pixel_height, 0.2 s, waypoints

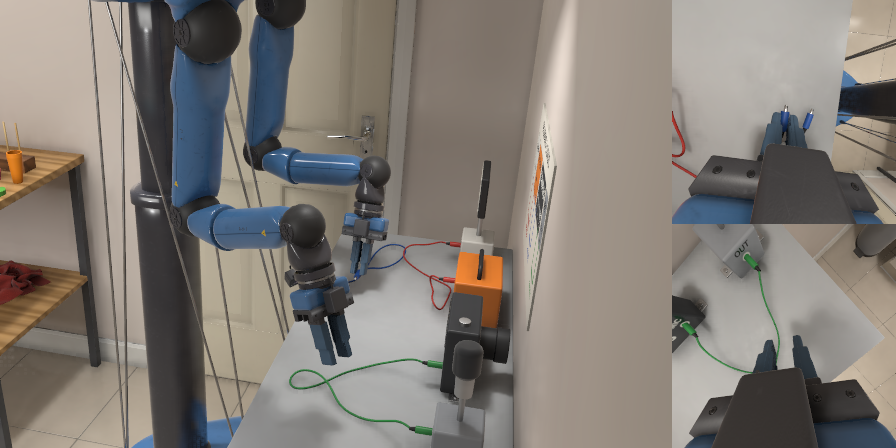R 26 687 1030, 28 92 -28, -72 1 -70, 26. L 82 751 1471, -12 94 -33, -95 -1 32, 11. Base. Camera 812, 2 40 92, 100 -4 0

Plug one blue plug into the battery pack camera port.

R335353124 L367259085506471499489 B500500500
